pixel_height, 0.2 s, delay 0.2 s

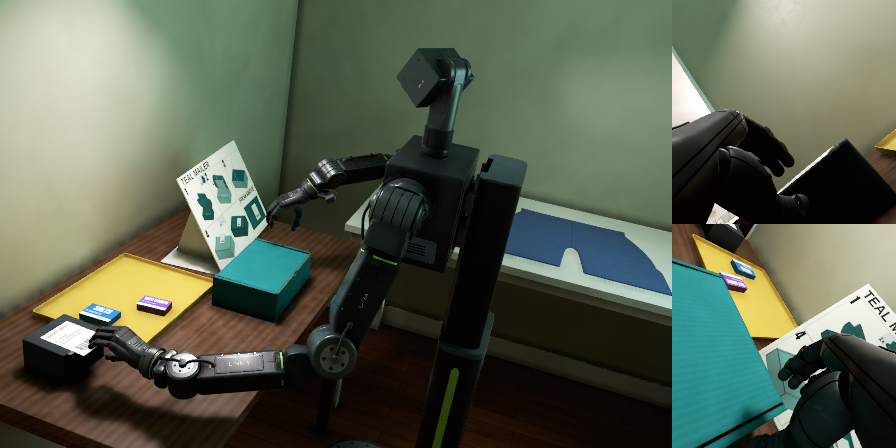R -51 764 1677, -16 99 -2, -94 -16 -29, 53, tips 13 7 104, 18 72 105, 4 73 106, -11 72 102, -23 73 92. L -372 835 1120, -77 56 31, 52 83 -20, 26, tips 13 -20 104, 17 -59 105, 4 -59 105, -10 -59 103, -23 -60 91. Base. Camera 913, 5 40 91, 99 -13 0

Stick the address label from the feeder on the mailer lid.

R282224149501470481496t500501500i500497500m500498499r500500500l500500500 L094342079500500500487t500493500i500507500m500507500r500510500l500509500
